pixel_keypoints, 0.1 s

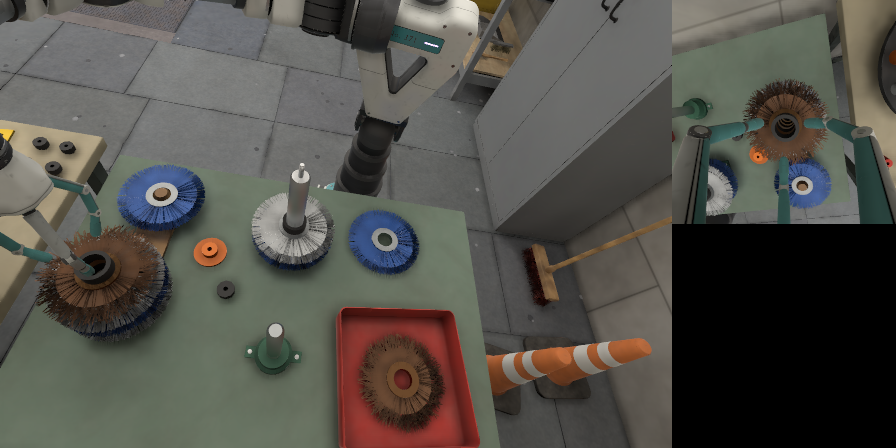R -416 45 543, -11 57 81, -70 -63 35, 70, tips 0 -42 199, 36 21 199, -36 21 200. Base. Camera 782, 17 -52 -84

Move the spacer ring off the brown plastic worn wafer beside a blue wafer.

R217498563266583563240524552t500500500i500500500m500500500
